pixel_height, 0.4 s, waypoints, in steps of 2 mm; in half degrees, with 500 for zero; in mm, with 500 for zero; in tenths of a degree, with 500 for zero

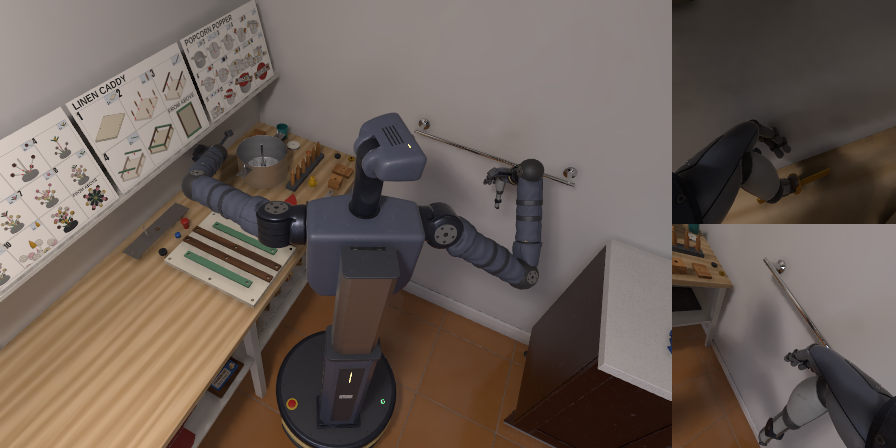R 608 971 1032, 0 100 0, -5 0 100, 96, tips 15 -12 123, 21 106 124, 4 106 125, -13 107 122, -28 104 102. L -457 1164 1361, 3 89 45, 90 18 -41, 33, tips 15 -23 124, 23 -71 125, 6 -71 125, -10 -40 66, -21 -39 60. Base. Camera 2090, 5 75 66, 100 -7 0

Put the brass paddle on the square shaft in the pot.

R491192559 L211166442500499500501t500500500m500500500r500500500l500500500 B500500500
